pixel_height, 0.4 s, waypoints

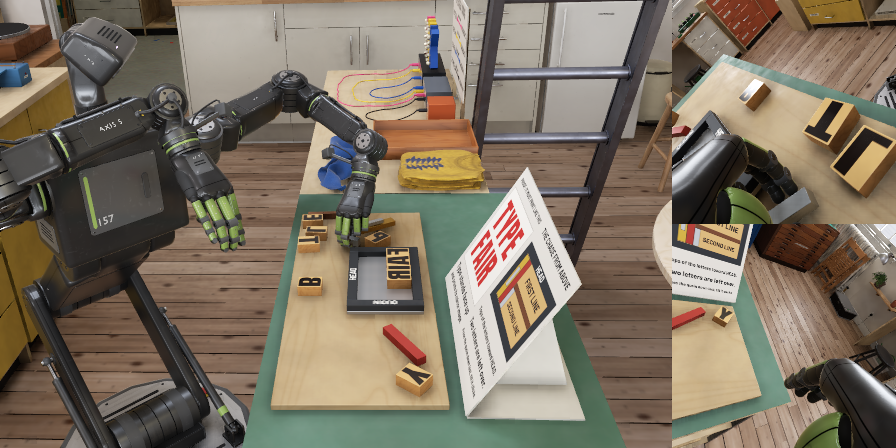R -219 563 1049, 0 100 0, 65 0 -76, 96, tips 15 -12 123, 21 106 124, 4 106 125, -13 107 122, -28 104 102. L 6 800 1424, -1 100 0, 38 0 92, 23, tips 15 -28 125, 23 -65 125, 6 -66 125, -10 -40 66, -21 -39 59. Base. Camera 828, -1 47 88, 100 3 0

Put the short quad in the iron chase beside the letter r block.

R218227265t500500500 L348237028500500500484t500491500i500508500m500509500l500500500 B500500500
